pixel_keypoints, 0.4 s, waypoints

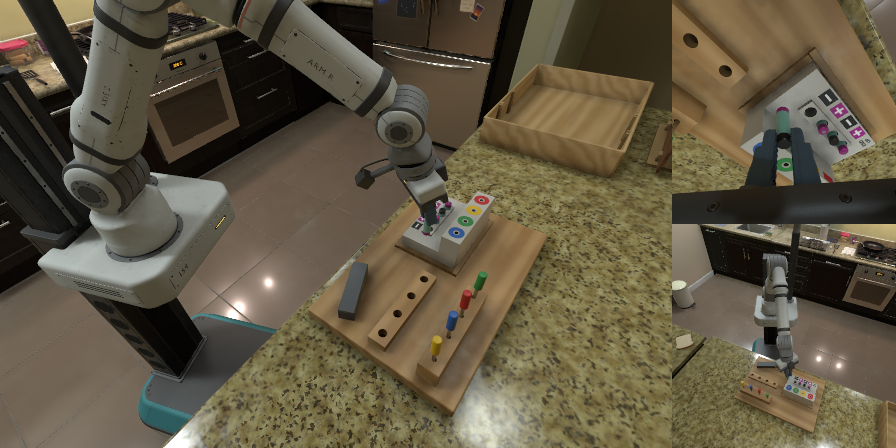R 176 -17 667, 36 62 70, -26 -65 72, 12. Camera 601, -7 -72 -69

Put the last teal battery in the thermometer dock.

R585408563598478565592470551
